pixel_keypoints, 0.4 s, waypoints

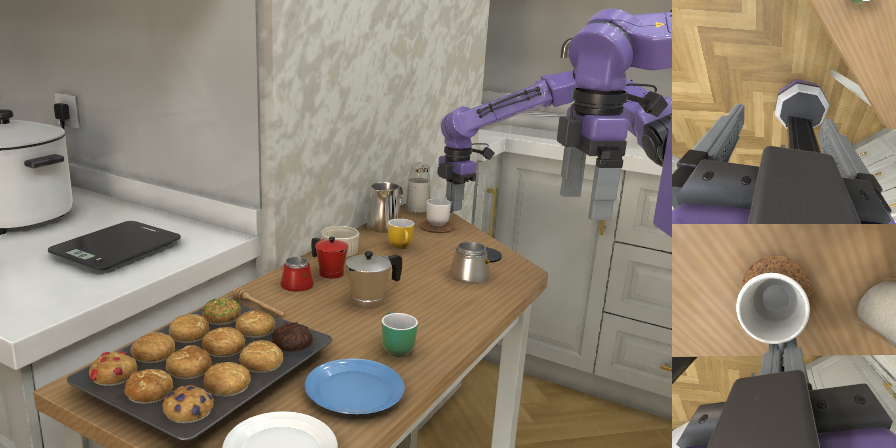R 305 -49 1837, -1 94 33, -50 -29 81, 8. L 349 -35 997, -2 94 34, -7 -34 94, 94. Base. Camera 619, 1 -94 -34

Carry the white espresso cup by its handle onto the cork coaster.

R619405501619475502614471499 L758334500 B500500500
